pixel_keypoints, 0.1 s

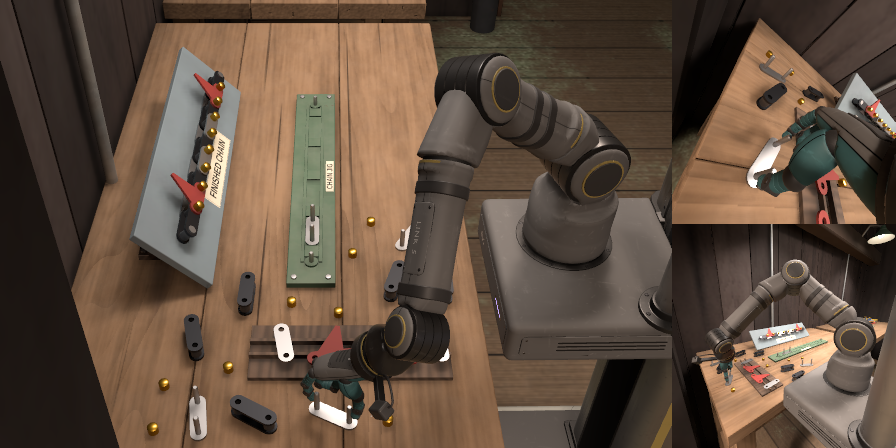R -5 248 1146, 0 74 67, -90 -30 33, 37, tips 12 5 104, 12 73 105, 5 37 58. Base. Camera 984, 0 -74 -67

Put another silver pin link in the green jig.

R496683500509774502483758498t500506500i500493500m500500499 B500500500
